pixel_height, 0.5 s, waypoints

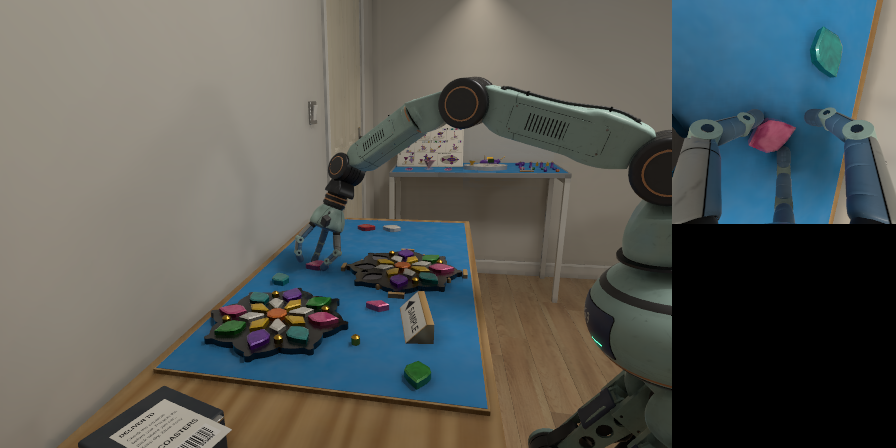R -72 399 1100, -37 91 -18, -78 -20 60, 54, tips 0 -35 147, 30 18 147, -31 17 147. Base. Camera 433, -1 26 96, 100 3 0

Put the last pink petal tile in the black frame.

R312259034500499500488t500506500i495497500m505497500 B500500500
